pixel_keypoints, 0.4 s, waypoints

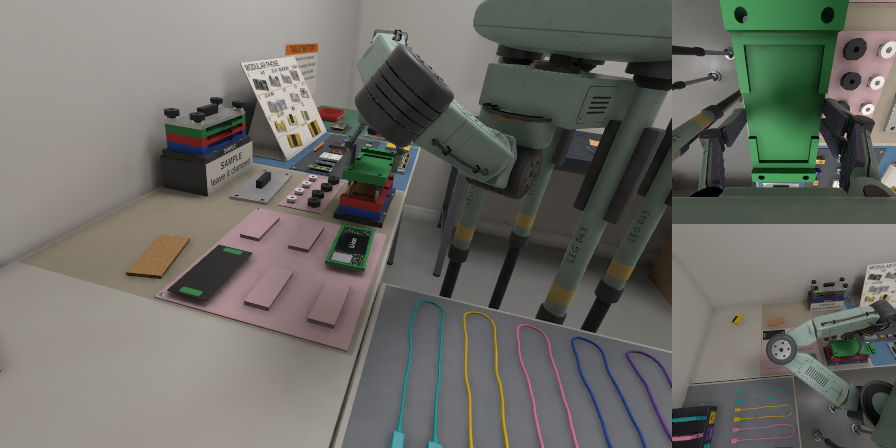R 86 -141 892, -9 88 46, -96 -20 20, 92. Base. Camera 381, 9 -88 -46

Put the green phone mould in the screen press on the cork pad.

R542344509556426510514414508 B500500500
